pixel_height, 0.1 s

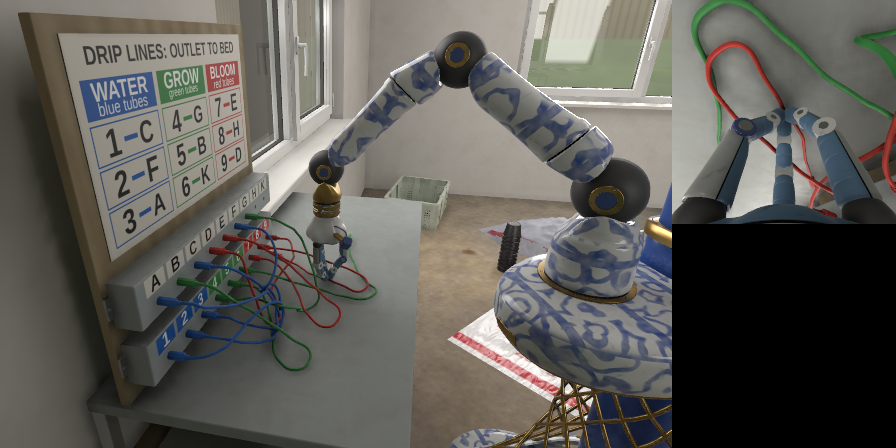R -19 505 867, 0 100 0, -100 0 3, 0, tips 0 -6 148, 7 4 148, -5 3 149. Base. Camera 529, 0 40 92, 100 0 0

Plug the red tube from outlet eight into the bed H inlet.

R327271026500500500509t500515492i482490488m518490488 B500500500
